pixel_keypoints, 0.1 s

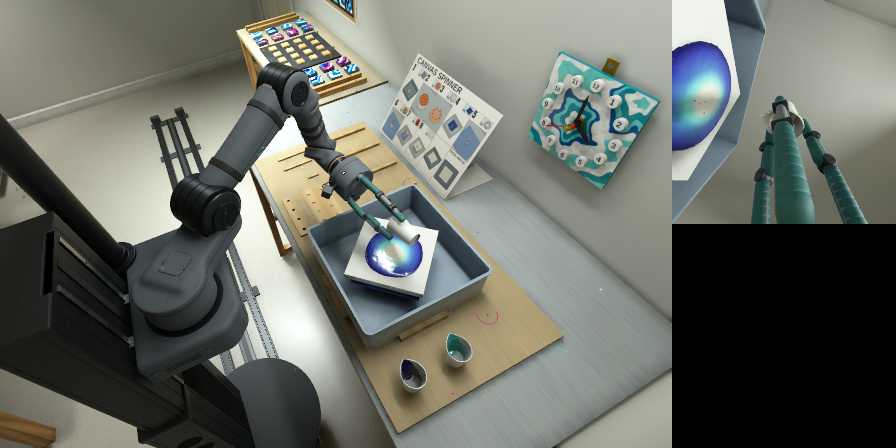R 143 1 879, 62 67 -40, 69 -72 -14, 50. Base. Camera 1737, -9 -63 -77

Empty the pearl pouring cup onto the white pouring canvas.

R531449481552518500573492499 B500500500
